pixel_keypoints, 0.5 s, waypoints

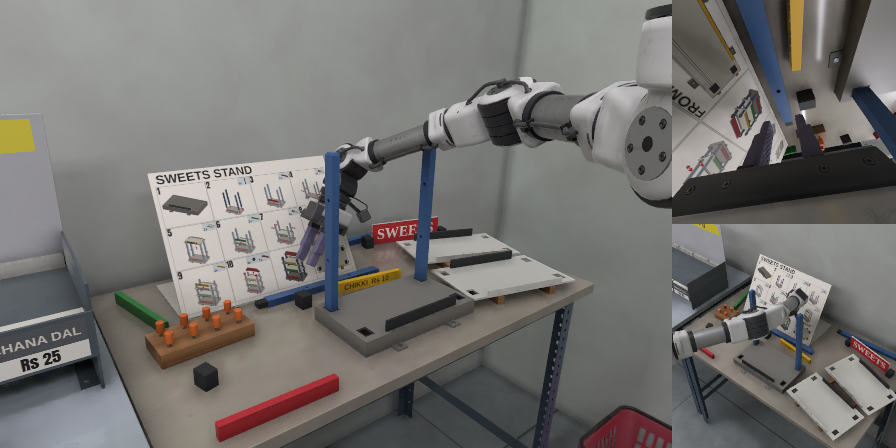R -61 71 990, -42 91 -1, 58 26 -77, 32. Base. Camera 457, 1 -95 -31

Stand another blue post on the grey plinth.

R494517521465585520478598521 B500500500
